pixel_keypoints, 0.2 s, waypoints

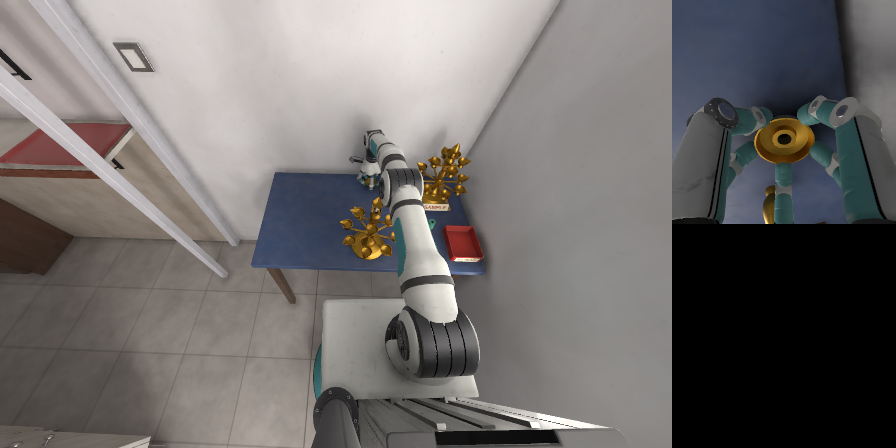R 174 -214 1126, 7 52 85, 96 -26 7, 51, tips 0 -32 147, 33 -11 146, 21 28 146, -20 28 146, -33 -11 146. Base. Camera 845, 0 -55 -84

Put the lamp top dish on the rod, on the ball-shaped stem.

R535408496529436498539433497t500514494i484506492m488485492r512485492l518506492 B500499500
